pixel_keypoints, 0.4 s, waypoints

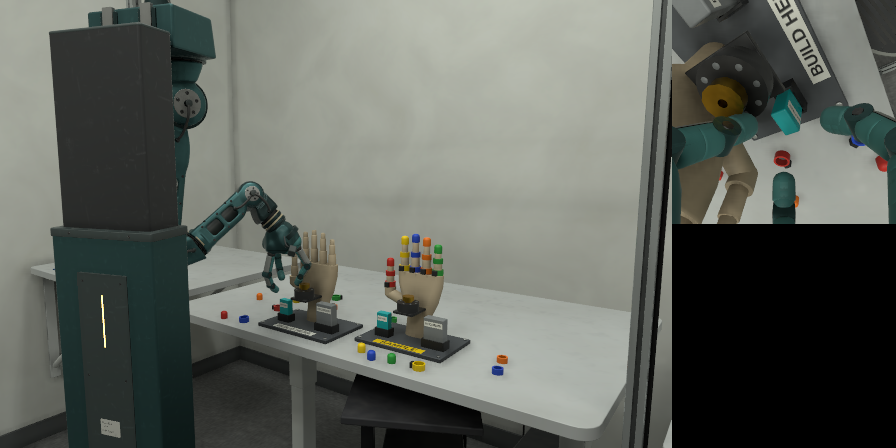R -130 147 1401, 6 93 36, -99 1 15, 54, tips 0 -30 150, 33 19 152, -33 19 153. Base. Camera 459, 0 -99 -14

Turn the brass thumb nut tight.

R455520498475584498443584499t500488502i500500500m501500500 B500500500
